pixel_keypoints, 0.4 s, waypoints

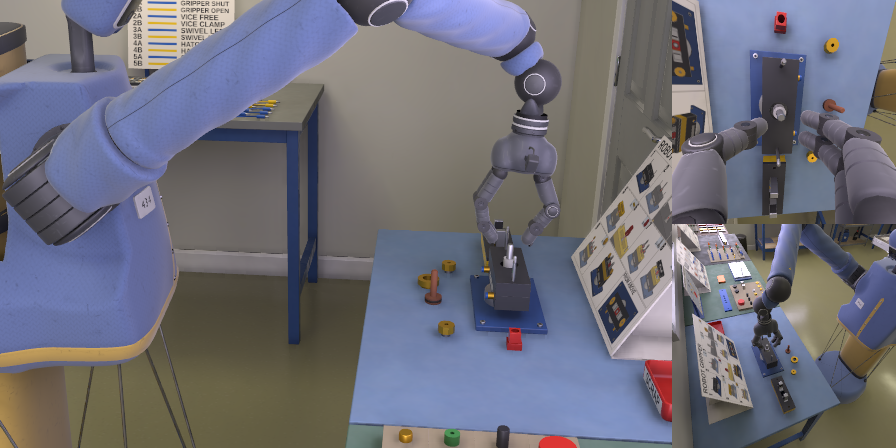R 306 13 1557, -12 95 30, -99 -14 6, 42, tips 0 -33 177, 15 31 179, -15 31 178. Base. Camera 680, 1 -94 -34

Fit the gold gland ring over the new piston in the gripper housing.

R640418524651516525614511526t500500500i500501500m500500500 B500500500
